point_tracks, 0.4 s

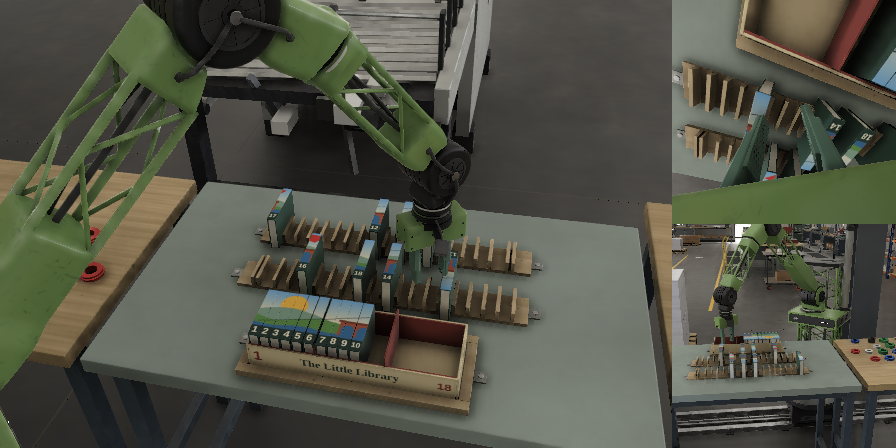R 167 93 1235, 5 80 60, -94 24 -24, 42. Base. Camera 933, -6 -79 -61
0: (430.3, 221.3, 1.162)
1: (443.8, 270.0, 1.242)
2: (412.3, 279.1, 1.227)
base: (0.000, 0.000, 0.000)

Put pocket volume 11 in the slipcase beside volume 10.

0: (448.6, 211.9, 1.182)
1: (462.7, 266.1, 1.249)
2: (428.2, 263.0, 1.261)
